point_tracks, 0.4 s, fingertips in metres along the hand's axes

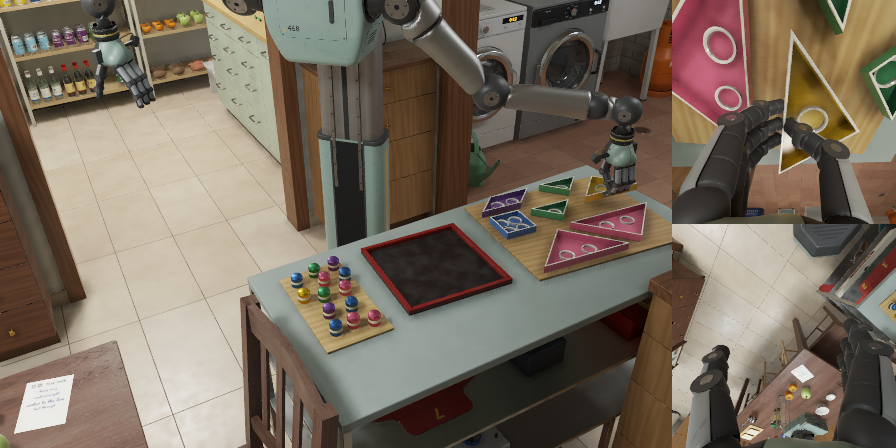R -545 -327 1612, 6 84 54, 92 17 -36, 126, tips 0 -75 145, 23 74 147, 0 74 147, -23 74 147. L 782 -101 1793, 7 84 54, -33 -49 81, 0, tips 0 7 144, 23 -7 146, 0 -7 146, -23 -7 146. Base. Camera 1817, -6 -84 -54
0: (109.3, 48.1, 1.547)
1: (98.5, 92.0, 1.638)
2: (144.2, 97.6, 1.586)
3 thumb: (0.000, -0.075, 0.145)
4 index: (0.023, 0.074, 0.147)
5 middle: (0.000, 0.074, 0.147)
6 ring: (-0.023, 0.074, 0.147)
10: (618.4, 149.0, 1.729)
11: (608.7, 185.8, 1.801)
12: (613.5, 188.9, 1.785)
13 thumb: (0.000, 0.007, 0.144)
14 index: (0.023, -0.007, 0.146)
15 middle: (0.000, -0.007, 0.146)
16 ring: (-0.023, -0.007, 0.146)
base: (0.000, 0.000, 0.000)

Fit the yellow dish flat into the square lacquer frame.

0: (109.3, 48.1, 1.547)
1: (98.5, 92.0, 1.638)
2: (144.2, 97.5, 1.586)
10: (608.0, 148.4, 1.712)
11: (598.4, 185.5, 1.784)
12: (603.5, 188.6, 1.769)
13 thumb: (0.000, -0.020, 0.126)
14 index: (0.023, 0.008, 0.139)
15 middle: (0.000, 0.008, 0.139)
16 ring: (-0.023, 0.007, 0.139)
